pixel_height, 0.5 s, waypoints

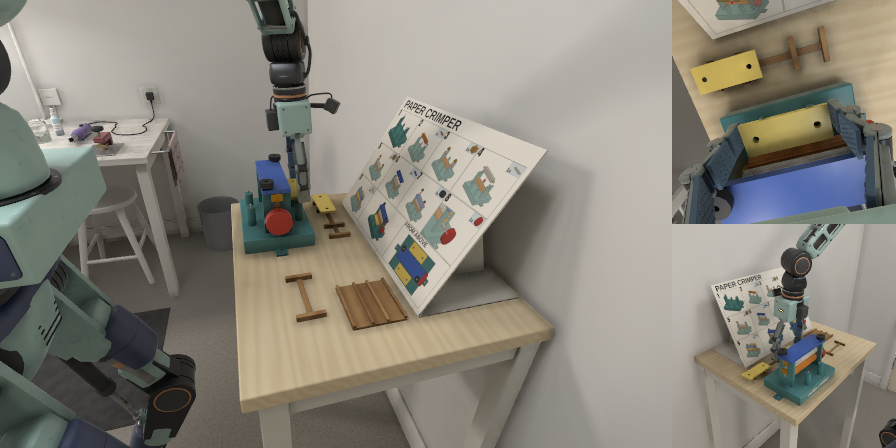R -73 302 710, 6 100 2, 26 0 -96, 99. Base. Camera 399, 1 49 87, 100 -2 0

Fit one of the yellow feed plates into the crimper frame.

R298188088500500500494 B500500500
